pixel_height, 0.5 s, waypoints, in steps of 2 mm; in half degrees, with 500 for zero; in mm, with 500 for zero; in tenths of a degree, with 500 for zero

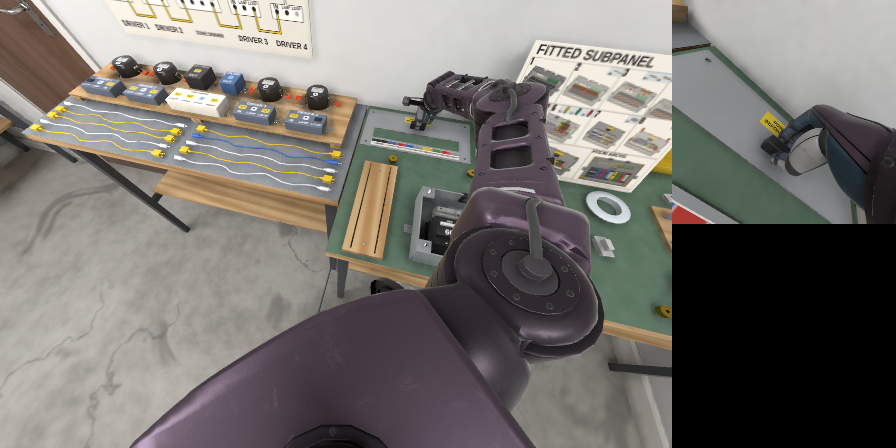R 274 510 647, 0 100 0, 25 0 97, 8, tips 13 29 104, 18 49 105, 2 49 105, -11 49 103, -24 47 92. Base. Camera 1378, 0 88 47, 100 0 0

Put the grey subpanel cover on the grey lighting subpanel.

R420116449493492500492t506540474i498479489m502489495r501492497l500501500
